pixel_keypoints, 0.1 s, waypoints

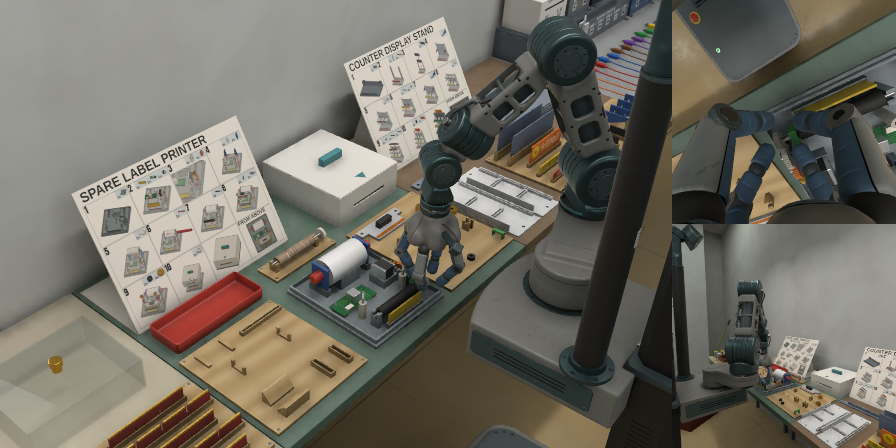R 184 102 1706, -2 81 58, -91 -26 33, 36, tips 0 -27 158, 27 0 158, 0 28 157, -28 0 158. Base. Camera 1130, 2 -82 -58

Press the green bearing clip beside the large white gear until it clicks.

R596502500604582498579570500t500500500i500500500m500500500r500500500 B500500500
